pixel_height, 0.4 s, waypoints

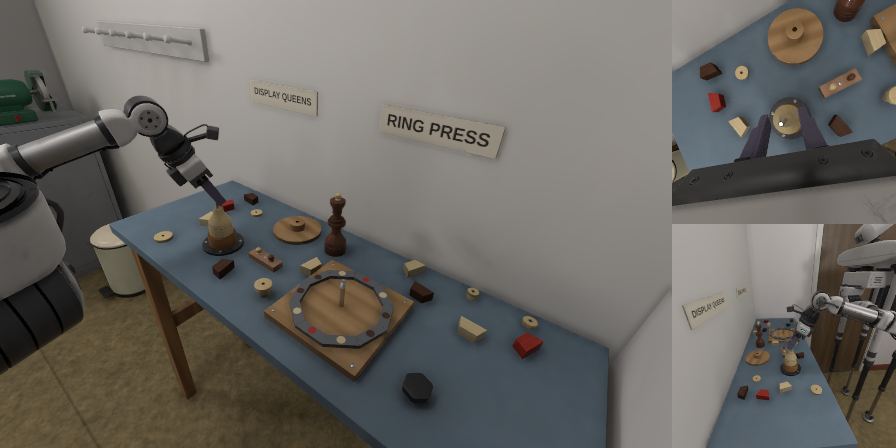R -273 356 693, 37 88 29, 60 0 -80, 39. Base. Camera 498, 2 52 85, 100 -5 0

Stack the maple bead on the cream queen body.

R238187177500500500500 B500500500
